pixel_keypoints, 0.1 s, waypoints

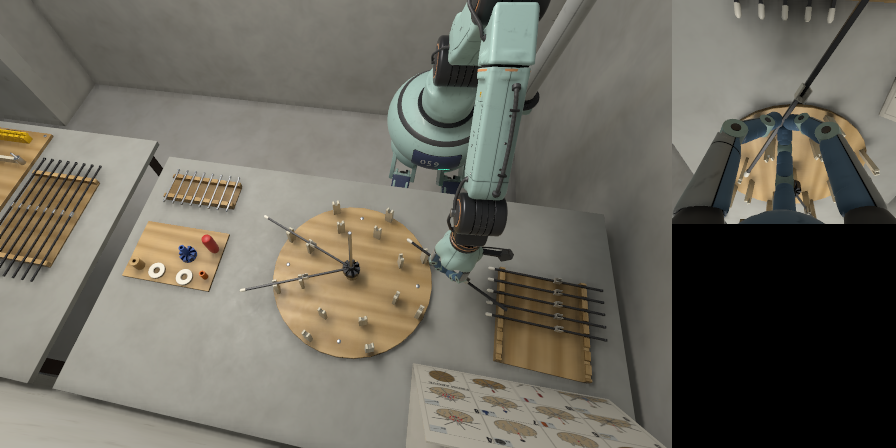R 260 104 864, 6 48 87, -66 67 -33, 1, tips 0 -11 147, 5 4 146, -6 5 145. Base. Camera 929, -5 -47 -88

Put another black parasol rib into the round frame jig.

R598512509592541509584552508t500517491i482488486m518488487 B500500500
